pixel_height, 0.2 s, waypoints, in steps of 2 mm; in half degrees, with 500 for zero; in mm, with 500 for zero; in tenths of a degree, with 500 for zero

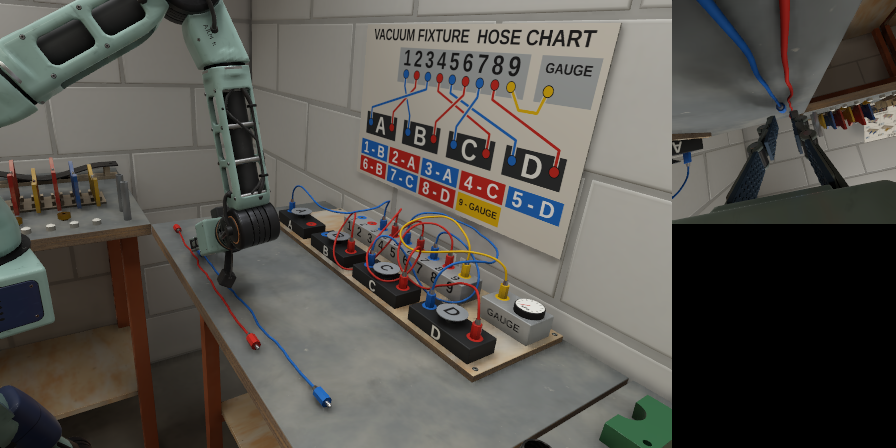R -251 398 882, -49 46 74, -84 0 -55, 23. Base. Camera 1287, 2 36 93, 100 -6 0

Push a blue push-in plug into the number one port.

R203246439500500500500 B500500500
